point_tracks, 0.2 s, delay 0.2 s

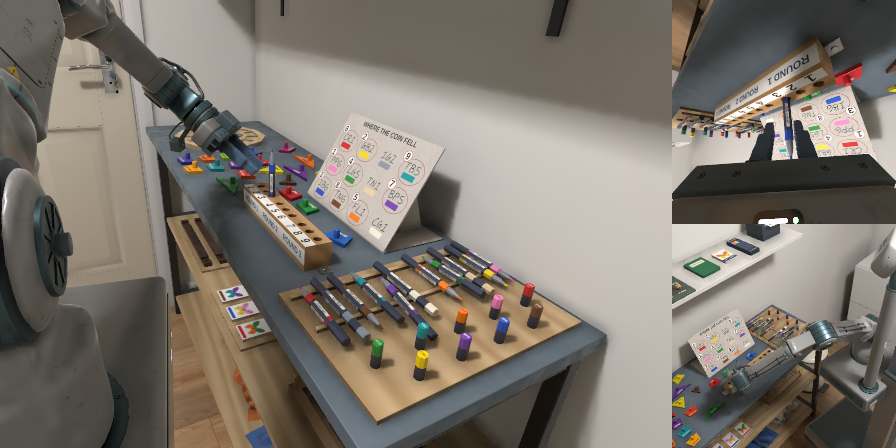R -167 -118 868, 72 66 21, 13 -43 90, 26. Base. Camera 391, 7 -90 -43
0: (207.0, 123.2, 0.843)
1: (249.7, 168.5, 0.848)
2: (256.5, 161.7, 0.889)
base: (0.000, 0.000, 0.000)

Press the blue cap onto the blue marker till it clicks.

0: (209.0, 131.1, 0.762)
1: (253.3, 184.6, 0.778)
2: (258.5, 176.2, 0.819)
